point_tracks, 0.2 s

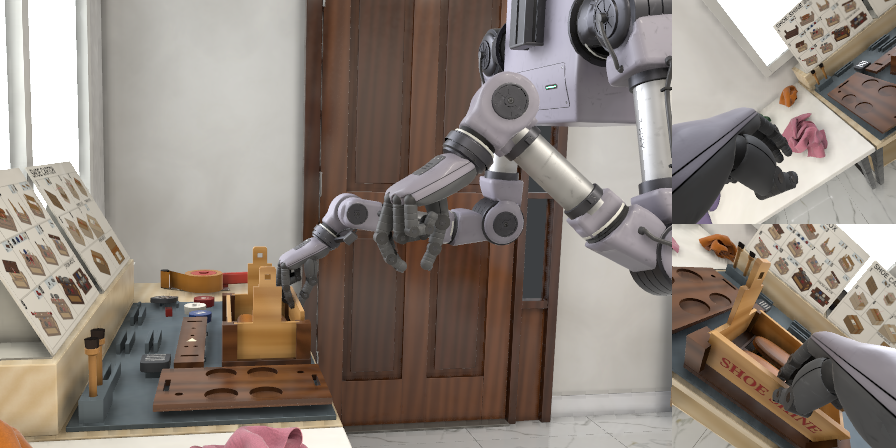R -85 163 1444, -6 99 9, -97 -4 -23, 1, tips 15 37 124, 21 54 126, 5 54 125, -12 43 55, -28 40 51. L 97 45 868, -2 99 12, 99 0 16, 21, tips 15 -29 124, 22 -65 125, 5 -65 125, -11 -40 66, -27 -38 59. Base. Camera 438, 2 -99 -12
0: (297.9, 244.1, 1.433)
1: (299.6, 300.6, 1.447)
2: (289.6, 300.4, 1.442)
3: (0.015, 0.037, 0.124)
4: (0.021, 0.054, 0.126)
5: (0.005, 0.054, 0.125)
6: (-0.012, 0.043, 0.055)
7: (-0.028, 0.040, 0.051)
10: (415.4, 163.6, 0.854)
11: (427.3, 258.5, 0.871)
12: (396.2, 258.6, 0.865)
13: (0.015, -0.029, 0.124)
14: (0.022, -0.065, 0.125)
15: (0.005, -0.065, 0.125)
16: (-0.011, -0.040, 0.066)
17: (-0.027, -0.038, 0.059)
base: (0.000, 0.000, 0.000)

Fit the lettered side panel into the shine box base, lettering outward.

0: (297.8, 251.7, 1.435)
1: (299.1, 308.0, 1.448)
2: (289.8, 307.9, 1.444)
3: (0.021, 0.075, 0.103)
4: (0.019, 0.031, 0.113)
5: (0.005, 0.036, 0.114)
10: (415.3, 163.5, 0.854)
11: (427.3, 258.4, 0.871)
12: (396.0, 258.5, 0.865)
